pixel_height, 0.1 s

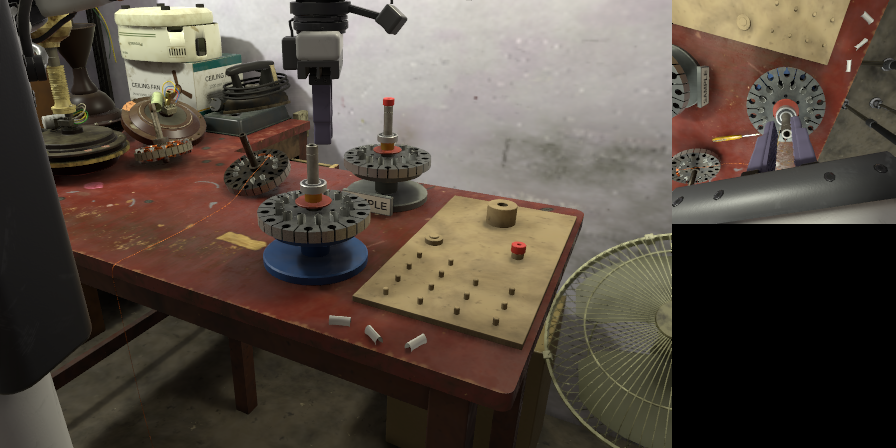R -18 173 673, 0 100 0, -5 0 -100, 18. Base. Camera 354, 0 41 91, 100 1 0

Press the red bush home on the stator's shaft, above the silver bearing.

R355142167500500500515 B500500500
